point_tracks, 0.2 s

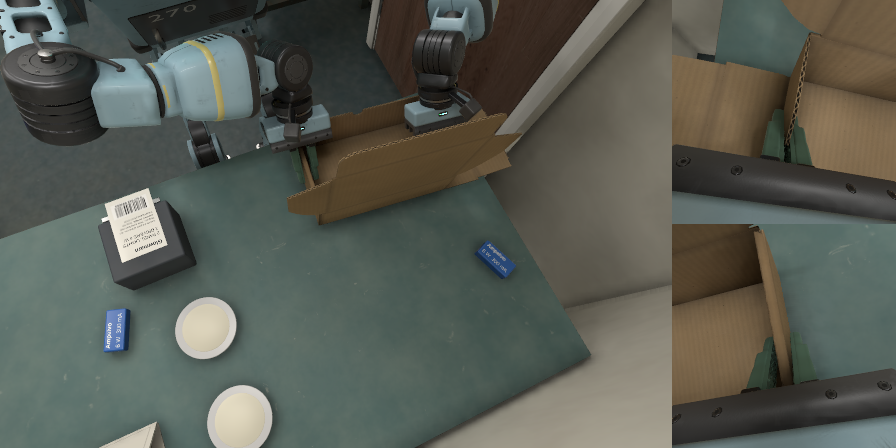R -54 -96 776, 14 75 65, -95 29 -13, 16. L 201 -131 814, 12 77 63, -95 27 -14, 3. Base. Camera 738, 5 -33 -94
0: (294.1, 115.4, 0.698)
1: (315.8, 170.5, 0.778)
2: (297.8, 175.5, 0.773)
10: (436.2, 101.0, 0.739)
11: (429.0, 159.4, 0.812)
12: (439.4, 156.5, 0.816)
base: (0.000, 0.000, 0.000)

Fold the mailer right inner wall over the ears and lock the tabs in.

0: (295.4, 121.8, 0.710)
1: (314.2, 175.4, 0.791)
2: (299.6, 179.5, 0.787)
10: (434.0, 104.6, 0.754)
11: (427.9, 162.4, 0.825)
12: (438.5, 159.4, 0.828)
